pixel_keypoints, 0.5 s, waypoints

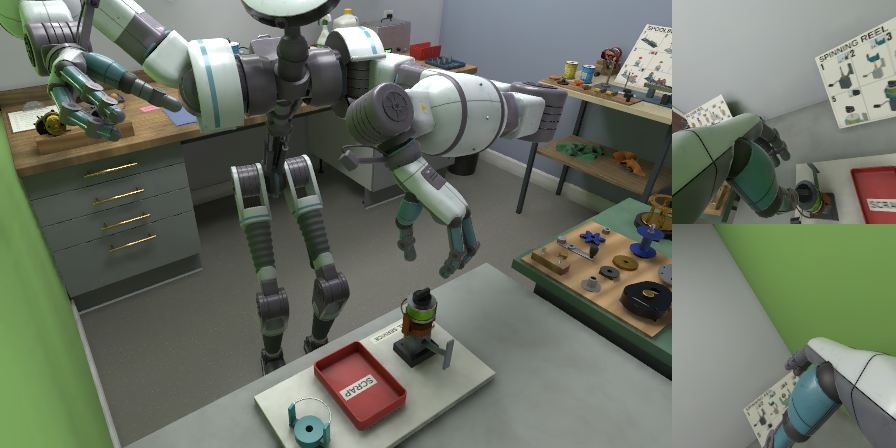R -262 -154 642, 89 46 -1, -20 36 -91, 119, tips 21 -14 152, 30 130 154, 6 130 155. L 158 57 799, 1 84 54, -86 -27 44, 46, tips 21 -24 153, 34 -91 154, 9 -91 154. Base. Camera 735, 0 -84 -54

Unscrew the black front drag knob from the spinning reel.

R231269500t500500500 L599467513580543522603572502t500499500i500500500m500501500 B500500500
